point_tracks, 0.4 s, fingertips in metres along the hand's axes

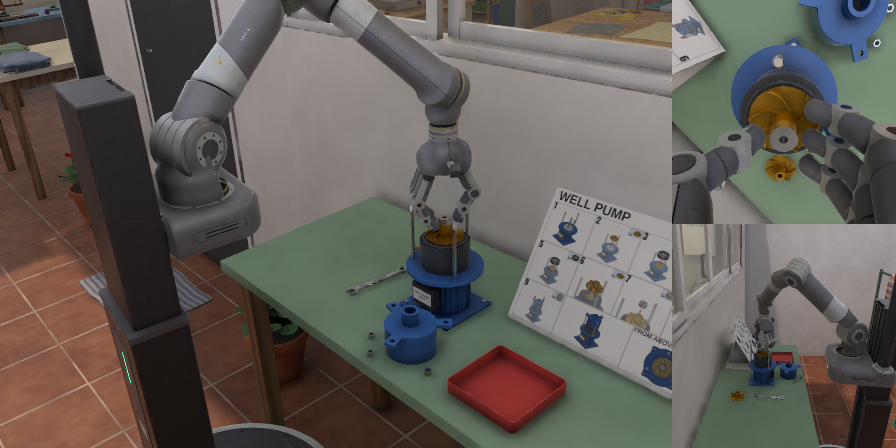R 232 -22 1455, 8 89 45, -100 10 -1, 34, tips 0 -30 176, 30 27 178, 0 28 178, -30 27 178. Camera 891, -8 -89 -45
0: (442.7, 160.9, 1.401)
1: (455.9, 211.7, 1.455)
2: (430.7, 214.1, 1.455)
3 thumb: (0.000, -0.030, 0.176)
4 index: (0.030, 0.027, 0.178)
5 middle: (0.000, 0.028, 0.178)
6 ring: (-0.030, 0.027, 0.178)

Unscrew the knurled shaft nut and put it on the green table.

0: (443.0, 161.0, 1.400)
1: (454.4, 212.1, 1.454)
2: (432.7, 214.2, 1.454)
3 thumb: (0.000, -0.025, 0.176)
4 index: (0.030, 0.023, 0.178)
5 middle: (0.000, 0.023, 0.178)
6 ring: (-0.030, 0.023, 0.178)
